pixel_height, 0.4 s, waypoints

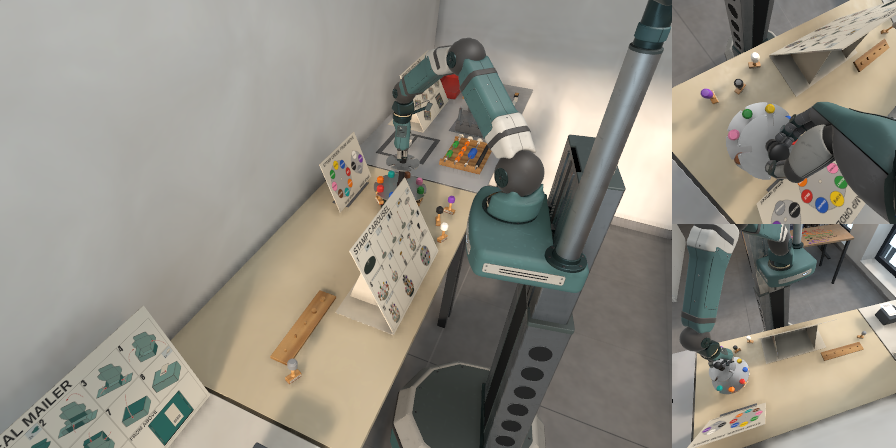R 254 884 1601, 15 80 58, -20 60 -77, 31, tips 16 23 124, 24 69 125, 6 69 125. Base. Camera 1139, 0 61 79, 100 -1 0

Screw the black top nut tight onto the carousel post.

R404149255500450500494t499499500i500492500m500492500 B500500500
